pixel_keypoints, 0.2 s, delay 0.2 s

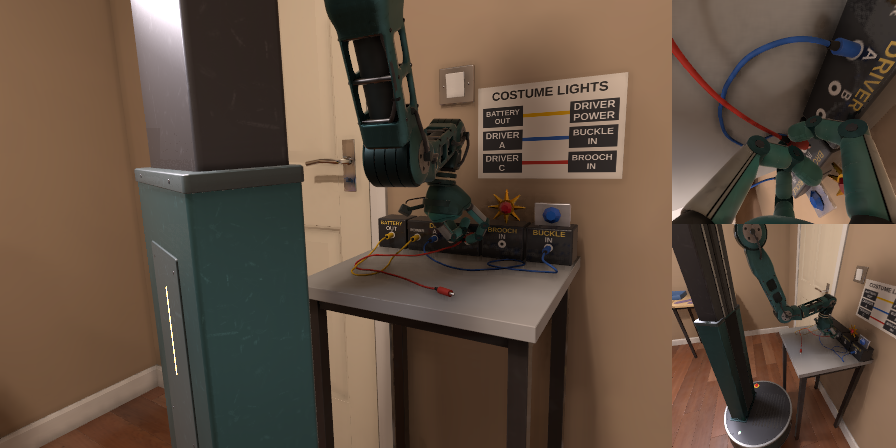R 279 44 988, 46 78 43, 68 -62 39, 22, tips 0 29 104, 12 7 135, -13 7 136. Base. Camera 273, -5 -98 -18

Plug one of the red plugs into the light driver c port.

R606466483618536499622523498t500500500i492496494m508496494
